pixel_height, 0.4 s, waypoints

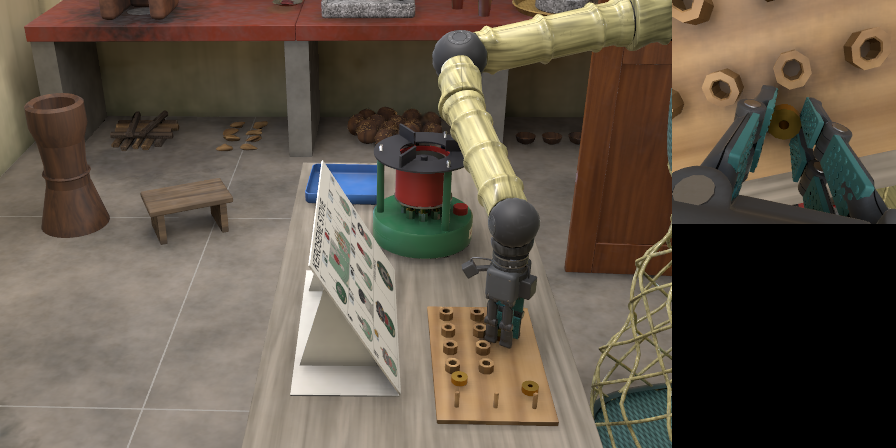R 298 912 1290, 0 100 1, 57 0 82, 24. Camera 943, -1 47 88, 100 2 0

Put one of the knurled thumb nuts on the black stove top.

R502324044500500500476
